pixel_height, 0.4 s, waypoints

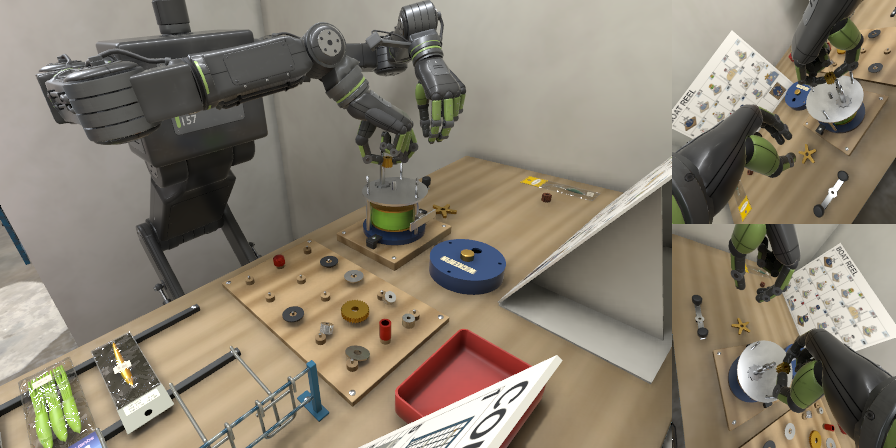R 76 257 649, -1 100 0, 100 1 -7, 6, tips 18 32 106, 18 60 108, 6 45 63, -10 42 56, -22 42 51. L 175 236 761, 0 100 1, -29 -1 96, 20, tips 15 -29 124, 24 -64 125, 6 -64 125, -10 -40 66, -21 -39 60. Base. Camera 408, -3 49 87, 100 7 0

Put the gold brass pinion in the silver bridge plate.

R393176129500500499494t500502498i501494498m500499500r500500500l500500500 L430132172500500500501t499500500i500500500m500500500r500500499l500500500 B500500500
